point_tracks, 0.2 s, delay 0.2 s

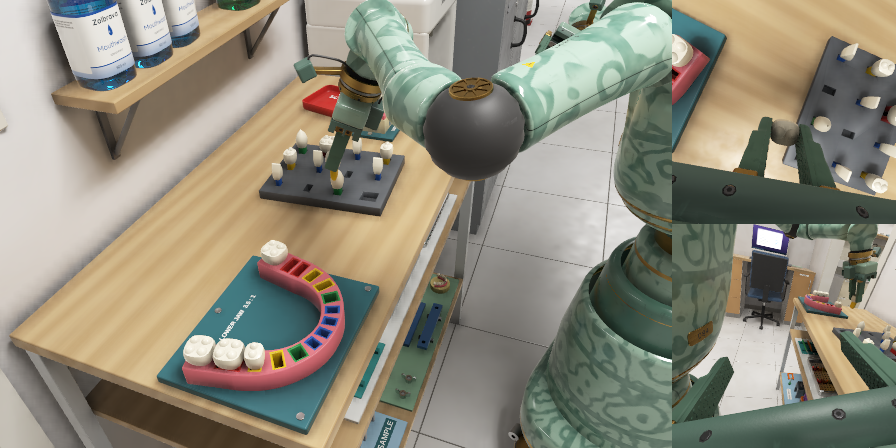R 442 -294 1073, -48 63 -61, -84 -53 11, 110. L -2 -106 885, -29 71 64, 18 -62 77, 25. Camera 589, -7 -79 -61
0: (579.3, 42.1, 1.146)
1: (596.0, 86.6, 1.066)
2: (535.9, 52.7, 1.080)
10: (357.6, 90.4, 0.808)
11: (336.5, 148.5, 0.902)
12: (331.3, 163.7, 0.868)

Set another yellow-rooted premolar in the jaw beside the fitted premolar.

0: (579.4, 42.1, 1.146)
1: (596.1, 86.6, 1.066)
2: (535.9, 52.7, 1.080)
10: (347.3, 121.8, 0.734)
11: (322.4, 188.8, 0.814)
12: (321.5, 197.0, 0.798)
